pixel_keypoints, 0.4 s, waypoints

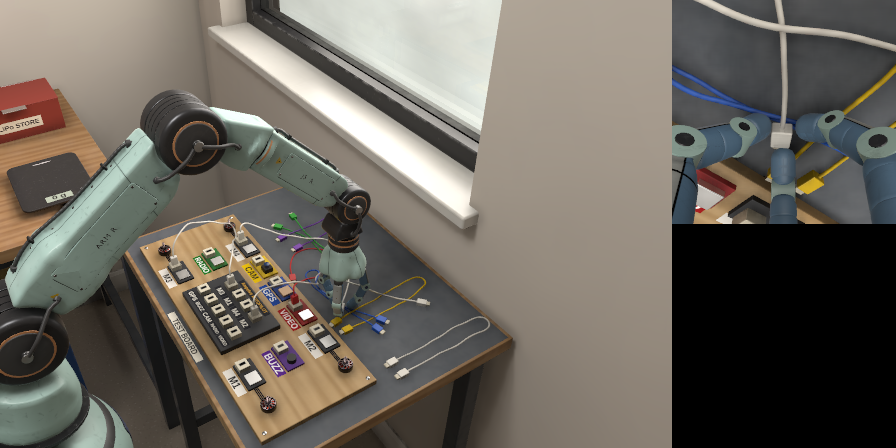R 12 165 1290, -1 84 55, 74 38 -56, 20, tips 0 -19 146, 15 9 146, -16 9 147. Base. Camera 934, 0 -79 -61

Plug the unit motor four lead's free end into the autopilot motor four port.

R506549501496612503513627501t500499501i501500501m500501500 B500500500
